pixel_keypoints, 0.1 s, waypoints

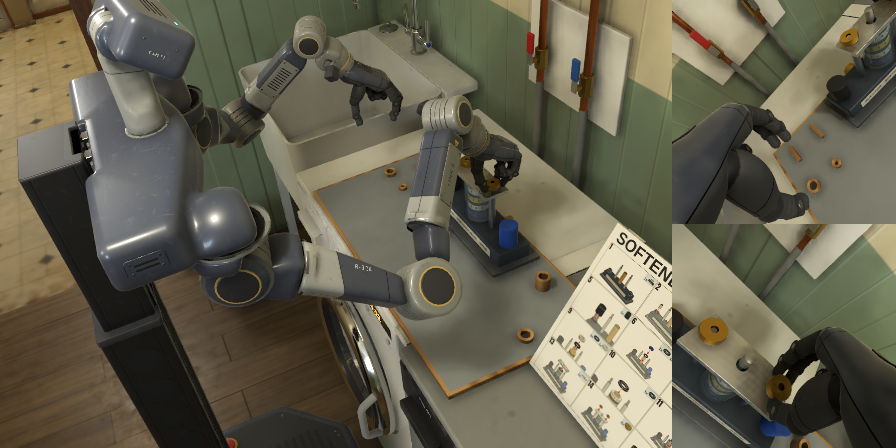R 307 -82 1297, 15 76 64, 84 -43 32, 23, tips 15 29 124, 24 67 125, 6 66 125, -10 41 63, -21 39 57. L 90 -240 1472, 15 75 64, -98 19 0, 60, tips 15 -9 124, 24 -84 125, 7 -85 126, -10 -40 66, -21 -40 59. Base. Camera 1839, -15 -75 -64

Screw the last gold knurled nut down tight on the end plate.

R655359500647436509661437492t500502499i500498499m500498499r500500499l500500499 L533267501t500500500i500500500m500501500r500500500l499500500 B500500500
